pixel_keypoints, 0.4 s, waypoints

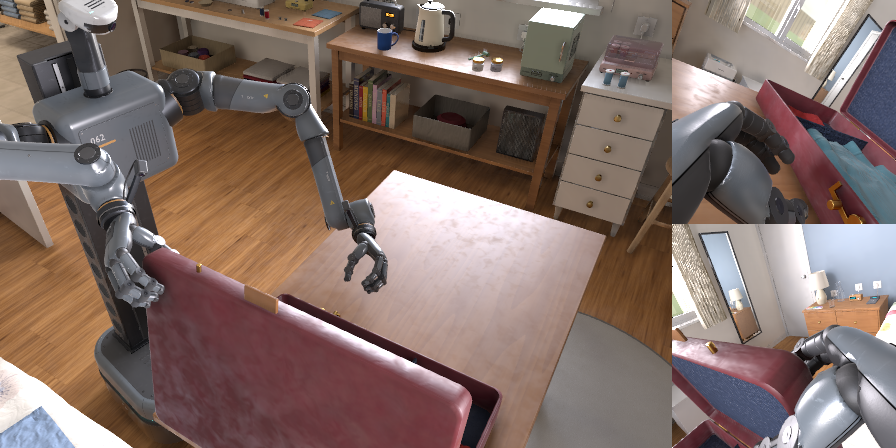R -288 88 949, 78 62 12, -25 47 -85, 65, tips 17 5 124, 27 87 125, 6 88 124, -16 89 121. L 54 138 1394, -49 77 -41, -83 -26 50, 36, tips 17 -21 123, 26 -73 124, 6 -73 124, -15 -73 121. Base. Camera 1054, -2 -79 -62

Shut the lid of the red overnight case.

R288500527354550522331584526t500500500i500498500m500500500r500500500 L543525500512577499529586501t500500500i500500500m500500500r500500500 B500500500
